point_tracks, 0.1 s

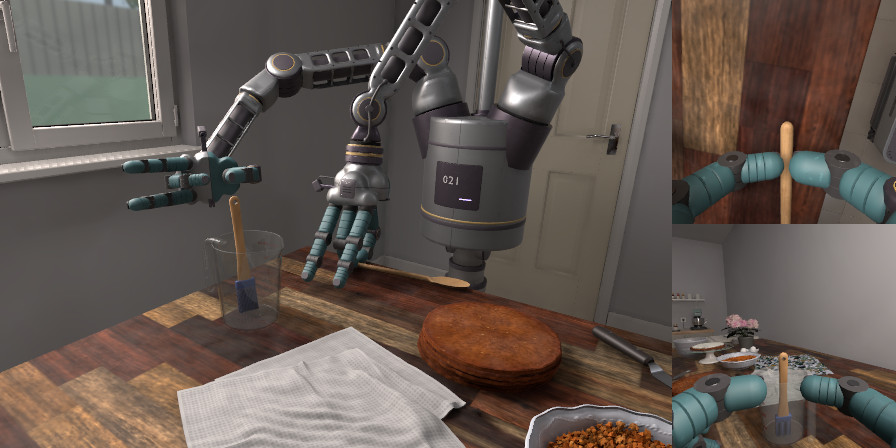R -244 -95 952, 38 10 -92, -92 13 -37, 32, tips 0 -31 208, 37 164 207, 0 28 211, -37 164 207. L 44 96 1054, -7 98 17, 46 -12 88, 4, tips 0 20 207, 37 -151 218, 0 -12 210, -37 -154 216. Camera 1251, 1 -96 -29
0: (209.8, 176.9, 1.062)
1: (229.9, 176.2, 0.962)
2: (204.7, 178.5, 0.943)
3: (0.000, -0.031, 0.208)
4: (0.037, 0.164, 0.207)
5: (0.000, 0.028, 0.211)
6: (-0.037, 0.164, 0.207)
10: (358.4, 213.2, 1.033)
11: (356.2, 263.8, 1.064)
12: (351.8, 265.9, 1.043)
13: (0.000, 0.020, 0.207)
14: (0.037, -0.151, 0.218)
15: (0.000, -0.012, 0.210)
16: (-0.037, -0.154, 0.216)

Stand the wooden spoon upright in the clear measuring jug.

0: (209.8, 176.9, 1.062)
1: (229.9, 176.3, 0.961)
2: (204.6, 178.6, 0.942)
10: (358.6, 213.6, 1.033)
11: (356.1, 264.4, 1.063)
12: (352.5, 266.1, 1.045)
13: (0.000, 0.019, 0.207)
14: (0.037, -0.156, 0.214)
15: (0.000, -0.009, 0.208)
16: (-0.037, -0.155, 0.214)
